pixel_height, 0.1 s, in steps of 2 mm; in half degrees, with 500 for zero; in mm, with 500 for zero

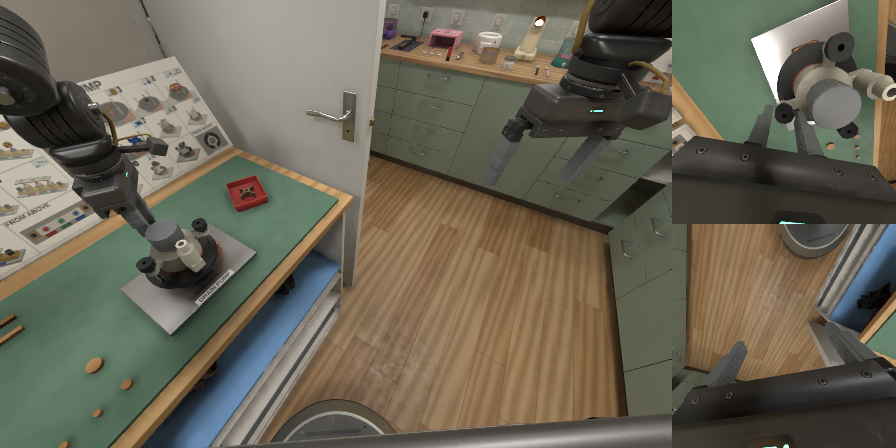R 296 234 313, 0 100 0, -100 0 -6, 110. L -363 358 327, 0 100 0, 43 0 -90, 31. Camera 1359, 0 74 67, 100 0 0

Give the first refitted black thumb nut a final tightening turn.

R530173562 L143219505500498500507
